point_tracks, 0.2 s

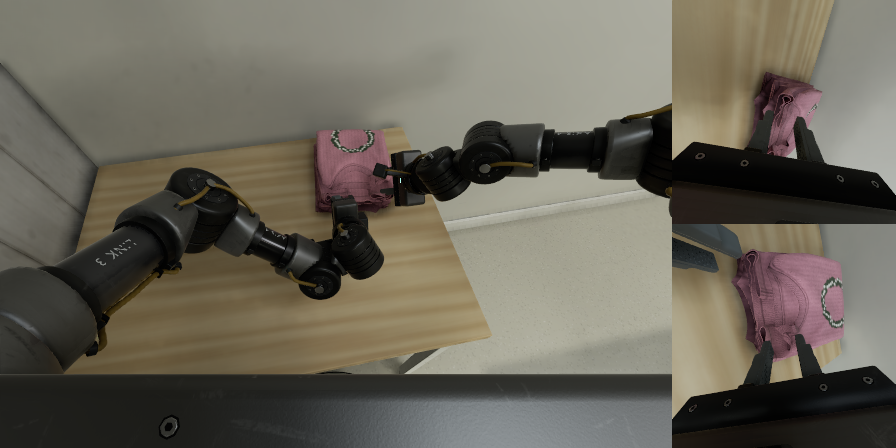R 117 -100 754, -34 -6 94, -10 -99 -10, 32. L 3 -39 743, -17 -42 89, -8 -89 -44, 30. Base. Head 0 58. Camera 697, 0 -53 -85
0: (413.4, 177.0, 0.642)
1: (385.3, 191.7, 0.757)
2: (383.3, 169.8, 0.752)
10: (346.7, 229.0, 0.636)
11: (335.5, 196.4, 0.732)
12: (337.1, 215.9, 0.754)
base: (0.000, 0.000, 0.000)
head: (0.000, 1.012)

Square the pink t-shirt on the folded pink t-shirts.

0: (408.5, 162.6, 0.647)
1: (383.7, 186.5, 0.760)
2: (381.1, 165.2, 0.762)
10: (345.9, 226.7, 0.637)
11: (335.4, 195.2, 0.734)
12: (337.1, 214.8, 0.755)
